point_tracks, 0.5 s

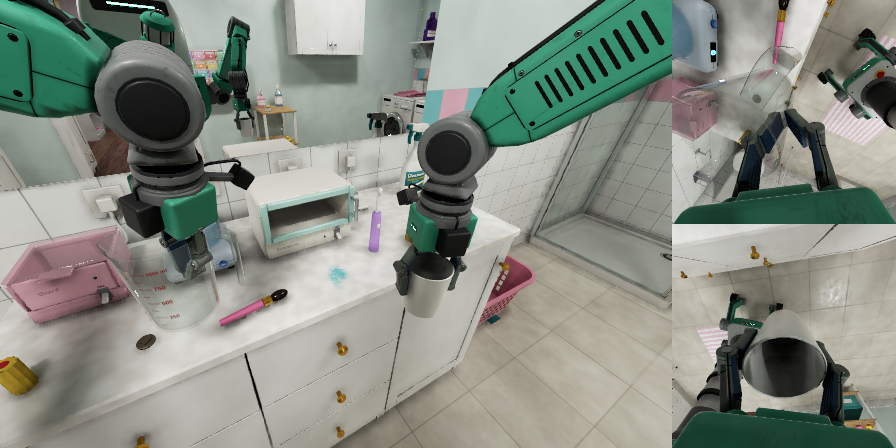R 141 95 424, 0 85 52, 99 -7 12, 66. L -198 57 363, -20 77 61, 84 45 -29, 6. Base. Head -8 31. Camera 559, 0 -85 -52
0: (440.0, 217.4, 0.362)
1: (398.1, 285.7, 0.419)
2: (449.9, 280.4, 0.429)
10: (173.1, 190.1, 0.290)
11: (194.9, 269.7, 0.359)
12: (181.9, 260.3, 0.367)
base: (0.000, 0.000, 0.000)
head: (-0.142, 0.542)

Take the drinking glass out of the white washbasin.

0: (440.4, 217.1, 0.361)
1: (401.3, 285.3, 0.419)
2: (447.3, 280.6, 0.428)
10: (174.5, 190.0, 0.308)
11: (193.3, 265.0, 0.378)
12: (183.4, 258.2, 0.383)
